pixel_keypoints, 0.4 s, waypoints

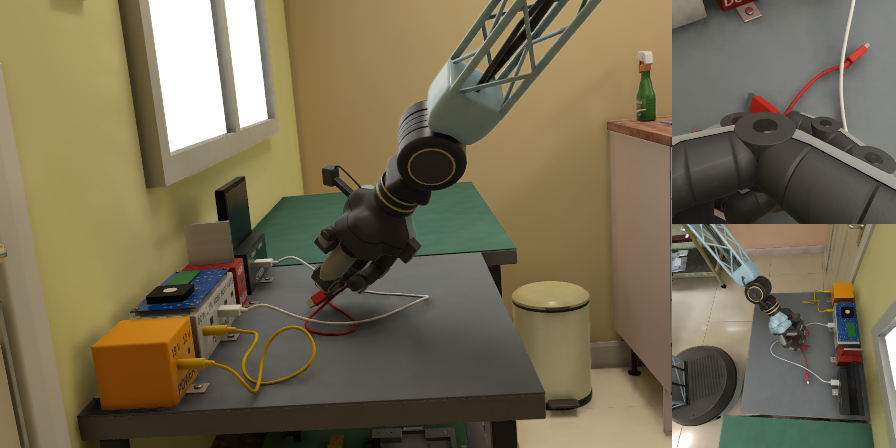R 2 81 1030, -40 63 66, 61 -36 71, 0, tips 0 -9 163, 30 -54 60, 0 8 175, -30 -25 119. Camera 1126, -10 -98 -20

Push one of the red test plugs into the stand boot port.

R544521502504601502513592502t500508494i500501500m500486493r500500500
